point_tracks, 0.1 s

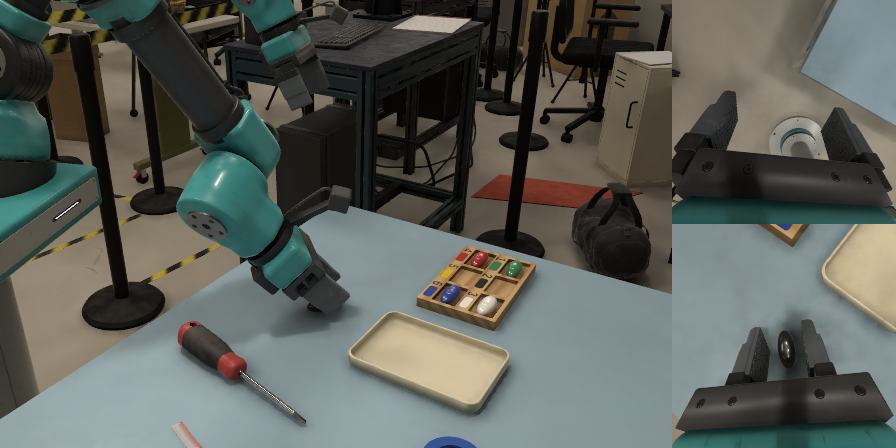R -10 84 859, 65 60 48, 24 44 -87, 38. L -46 -224 1136, 41 86 30, -26 43 -86, 94. Camera 1289, 0 -89 -45
0: (262.1, 233.6, 0.801)
1: (322.4, 277.2, 0.884)
2: (332.7, 300.7, 0.834)
10: (276.7, 23.9, 1.100)
11: (297.5, 100.0, 1.087)
12: (317.5, 82.5, 1.186)

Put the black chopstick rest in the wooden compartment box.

0: (262.1, 235.8, 0.803)
1: (322.4, 279.2, 0.885)
2: (332.7, 302.8, 0.835)
10: (276.7, 23.8, 1.100)
11: (297.4, 100.0, 1.087)
12: (317.4, 82.5, 1.186)
